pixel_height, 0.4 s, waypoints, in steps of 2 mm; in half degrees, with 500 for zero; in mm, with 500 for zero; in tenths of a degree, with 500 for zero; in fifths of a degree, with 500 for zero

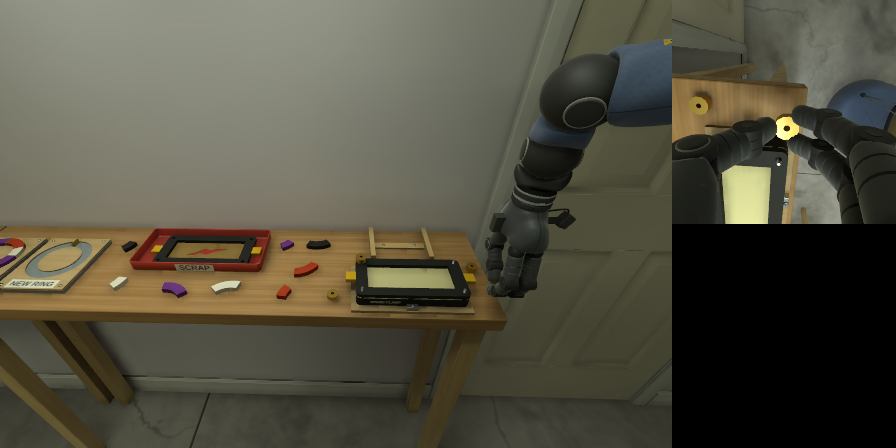R 314 455 451, -1 100 0, -2 0 -100, 11, tips 0 -18 176, 15 16 178, -15 15 178. Base. Head 2 35. Camera 1414, 0 58 82, 100 0 0

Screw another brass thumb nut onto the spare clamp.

R491274486500416500489t500513495i500488496m500492497 B500500500 E500500
